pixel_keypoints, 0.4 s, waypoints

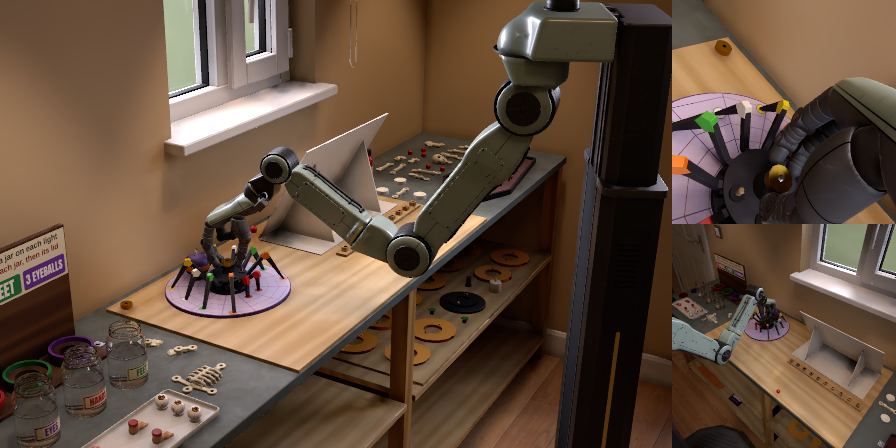R -247 80 2193, 0 93 38, -97 -9 22, 28, tips 19 32 149, 31 80 150, 8 79 149, -13 49 75. Base. Camera 979, 1 -93 -37

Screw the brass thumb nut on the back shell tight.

R389477501401548506383552495t500500500i500499500m500499500r500500503 B500500499
